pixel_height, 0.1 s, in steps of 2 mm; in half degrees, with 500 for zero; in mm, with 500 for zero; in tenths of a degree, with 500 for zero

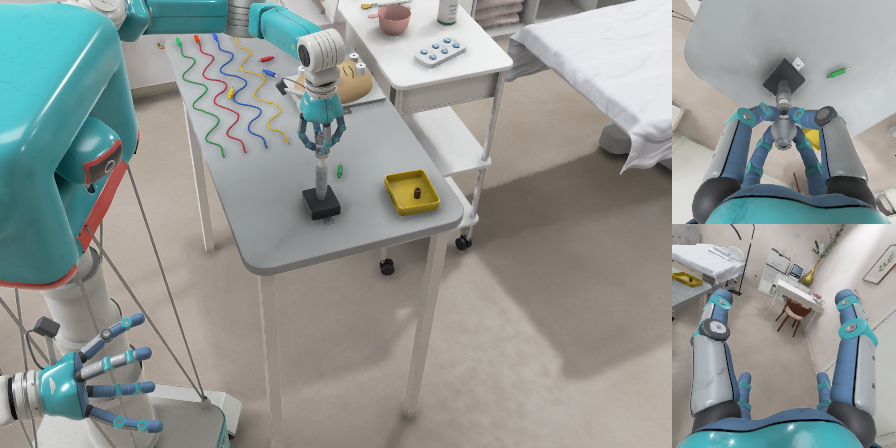R -231 818 547, 95 7 31, 27 32 -91, 126, tips 0 -73 123, 72 0 123, 0 72 123, -72 0 123. L -10 936 1174, 1 100 0, -30 1 95, 18, tips 0 15 122, 15 0 123, 0 -17 123, -17 0 122. Base. Camera 1961, 2 70 71, 100 -2 0

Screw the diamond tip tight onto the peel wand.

L320148506500500500485t500475482i466500473m500535472r534500474 B500500500
